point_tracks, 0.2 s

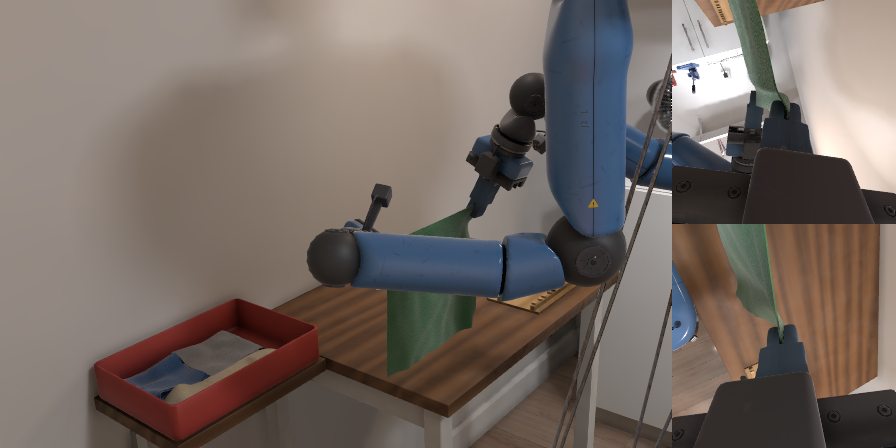R 245 -27 1371, -32 79 52, -67 -57 47, 2. L 92 34 1232, 42 -5 91, -78 -53 33, 2. Base. Camera 702, -5 -94 -33
0: (504.6, 149.5, 1.309)
1: (479.9, 210.9, 1.366)
2: (470.4, 203.8, 1.377)
10: (364.1, 250.6, 1.123)
11: (387.7, 240.8, 1.235)
12: (399.0, 248.3, 1.228)
base: (0.000, 0.000, 0.000)

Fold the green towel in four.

0: (508.9, 154.0, 1.301)
1: (483.4, 215.2, 1.358)
2: (474.7, 208.7, 1.367)
10: (367.2, 256.5, 1.114)
11: (391.3, 246.5, 1.226)
12: (401.6, 253.5, 1.220)
